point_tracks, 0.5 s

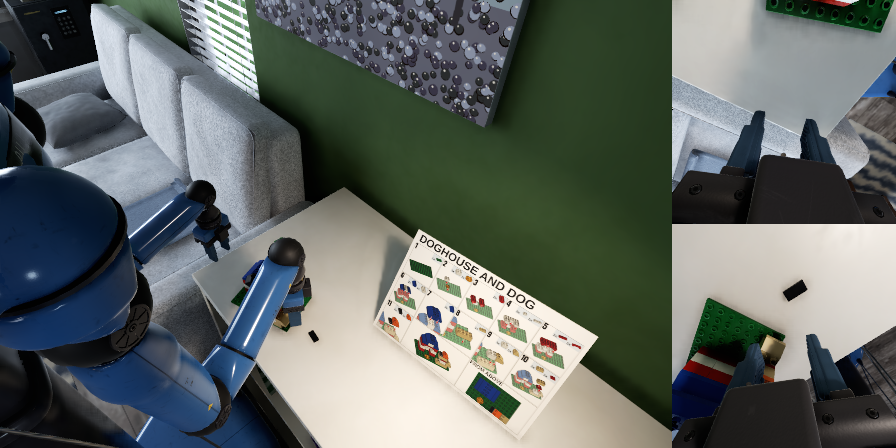R -105 222 1011, 0 70 72, 18 70 -69, 47. L -344 80 1184, 0 69 72, -51 62 -60, 41. Base. Camera 978, 0 -70 -72
0: (289.6, 282.8, 0.926)
1: (291.8, 299.8, 1.035)
2: (294.8, 322.7, 0.988)
10: (209.1, 221.8, 1.098)
11: (211.0, 257.1, 1.166)
12: (225.1, 243.5, 1.202)
base: (0.000, 0.000, 0.000)

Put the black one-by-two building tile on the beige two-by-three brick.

0: (305.3, 301.4, 0.944)
1: (301.4, 317.7, 1.050)
2: (314.7, 337.5, 1.011)
10: (209.0, 221.8, 1.098)
11: (211.0, 257.1, 1.166)
12: (225.1, 243.5, 1.202)
